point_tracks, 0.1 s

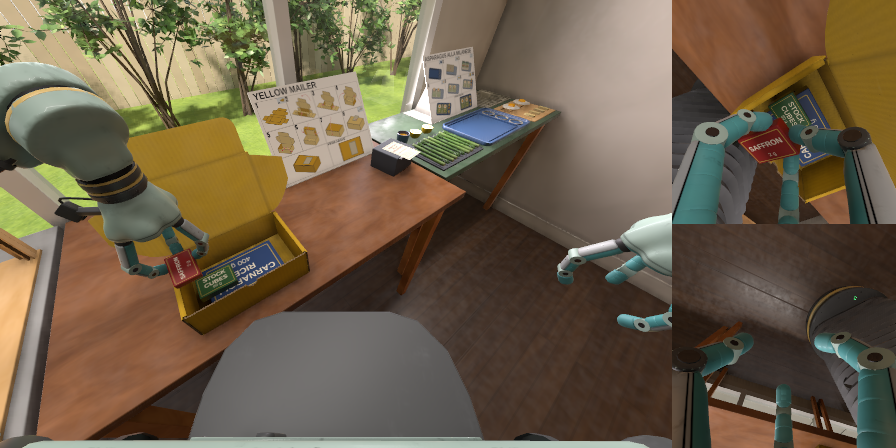R 418 103 349, 0 69 72, -86 37 -35, 72, tips 0 -44 146, 38 22 146, -39 22 147. L -277 60 396, -1 70 72, -56 -60 57, 28, tips 0 14 140, 26 -7 144, -25 -5 144. Base. Head 0 46. Camera 1219, 0 -69 -72
0: (691.4, 239.9, 0.263)
1: (616.1, 275.8, 0.365)
2: (589.4, 303.6, 0.333)
3: (0.000, -0.044, 0.146)
4: (0.038, 0.022, 0.146)
5: (-0.039, 0.022, 0.147)
10: (135.9, 205.7, 0.310)
11: (176.5, 247.7, 0.410)
12: (180.7, 266.5, 0.382)
13: (0.000, 0.014, 0.140)
14: (0.026, -0.007, 0.144)
15: (-0.025, -0.005, 0.144)
base: (0.000, 0.000, 0.000)
head: (0.001, 0.803)

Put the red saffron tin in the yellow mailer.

0: (691.5, 240.0, 0.263)
1: (616.0, 275.9, 0.365)
2: (589.5, 303.6, 0.333)
3: (0.000, -0.043, 0.146)
5: (-0.039, 0.021, 0.147)
10: (192.6, 188.9, 0.338)
11: (218.9, 234.6, 0.433)
12: (223.8, 245.7, 0.414)
13: (0.000, 0.007, 0.137)
14: (-0.010, 0.002, 0.123)
15: (0.011, 0.001, 0.124)
base: (0.000, 0.000, -0.001)
